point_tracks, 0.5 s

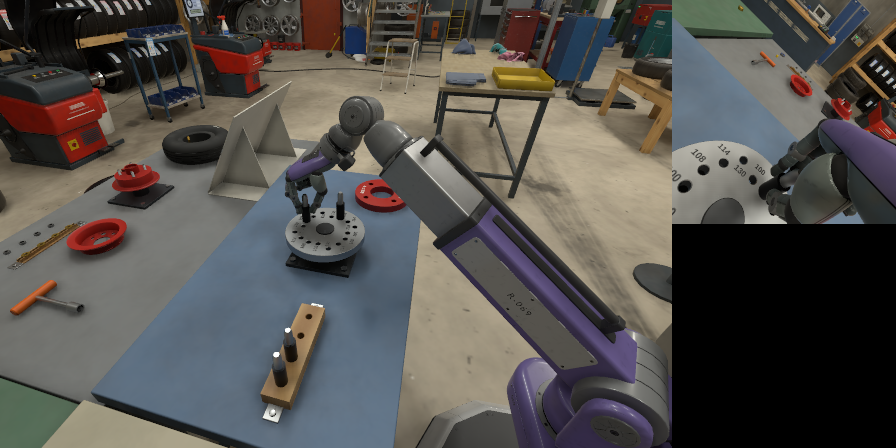R -65 -37 721, 0 80 60, -99 -9 12, 12, tips 15 34 122, 24 60 122, 7 61 123, -8 29 64, -17 31 57. Camera 492, -1 -81 -59
0: (301.7, 155.3, 0.650)
1: (312.1, 206.8, 0.719)
2: (297.9, 205.6, 0.723)
3: (0.015, 0.034, 0.122)
4: (0.024, 0.060, 0.122)
5: (0.007, 0.061, 0.123)
6: (-0.008, 0.029, 0.064)
7: (-0.017, 0.031, 0.057)

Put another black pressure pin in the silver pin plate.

0: (301.5, 154.7, 0.649)
1: (312.4, 206.3, 0.718)
2: (297.3, 205.0, 0.723)
3: (0.014, 0.033, 0.122)
4: (0.024, 0.062, 0.122)
5: (0.007, 0.062, 0.123)
7: (-0.016, 0.031, 0.057)
